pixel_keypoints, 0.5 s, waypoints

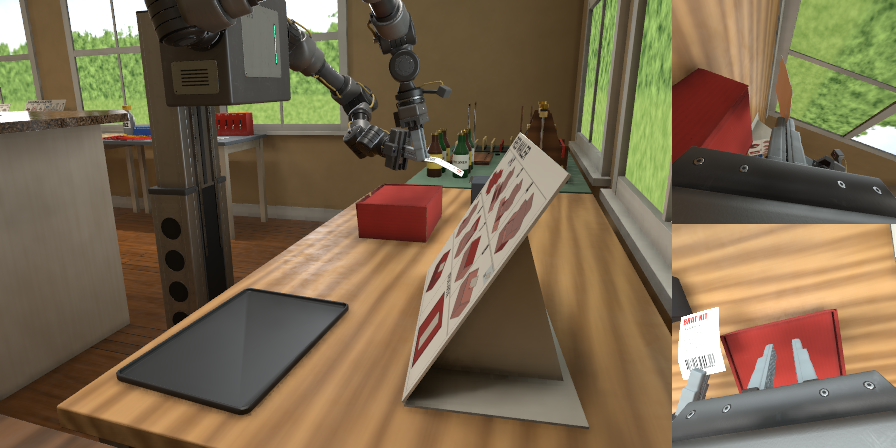R 206 -166 1199, 22 96 19, -34 26 -91, 24. L 238 -180 1345, 62 33 -71, 14 -94 -32, 0. Base. Camera 1146, -3 -96 -26

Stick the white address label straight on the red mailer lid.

R574321500586394500582398500 L513398442543411438543418436 B500500500
